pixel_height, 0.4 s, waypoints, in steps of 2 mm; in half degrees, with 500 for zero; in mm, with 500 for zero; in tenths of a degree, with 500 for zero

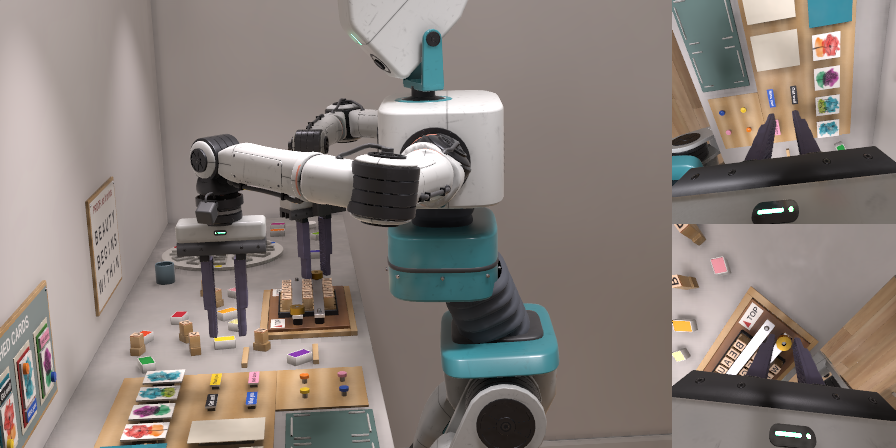R -62 547 1987, 0 100 0, 84 0 54, 34. L -181 480 1445, 0 100 0, -100 0 -4, 31. Base. Camera 1422, -1 22 98, 100 4 0

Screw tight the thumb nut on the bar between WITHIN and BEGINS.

R315270438500395500500 L227326471500500500500 B500500500
